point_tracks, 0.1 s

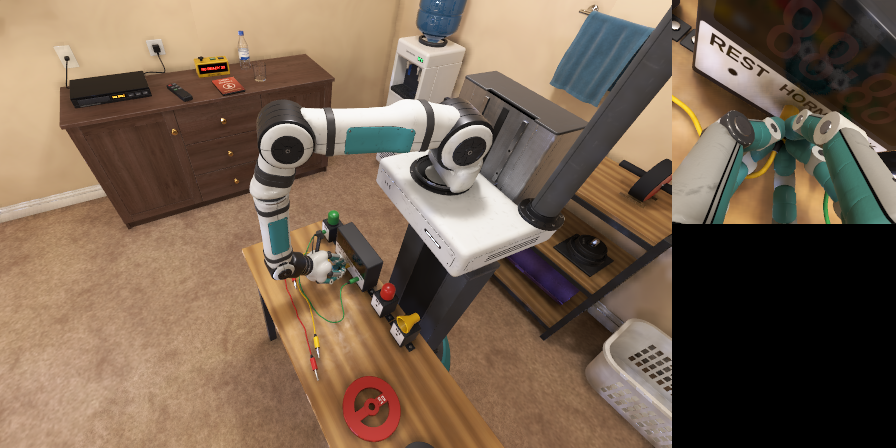R 13 144 1066, 67 13 73, 29 86 -42, 7, tips 0 -10 146, 11 -3 146, 5 9 145, -9 13 147, -14 -6 147. Base. Camera 931, 6 -68 -73
0: (313.0, 264.8, 0.979)
1: (337.7, 262.3, 1.072)
2: (340.1, 269.8, 1.060)
3: (0.000, -0.010, 0.146)
4: (0.011, -0.003, 0.146)
5: (0.005, 0.009, 0.145)
6: (-0.009, 0.013, 0.147)
7: (-0.014, -0.006, 0.147)
base: (0.000, 0.000, 0.000)

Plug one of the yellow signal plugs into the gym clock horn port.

0: (312.2, 264.9, 0.978)
1: (336.1, 259.4, 1.076)
2: (340.4, 272.8, 1.055)
3: (0.000, -0.025, 0.146)
4: (0.024, -0.008, 0.146)
5: (0.015, 0.020, 0.146)
6: (-0.015, 0.020, 0.146)
7: (-0.024, -0.008, 0.146)
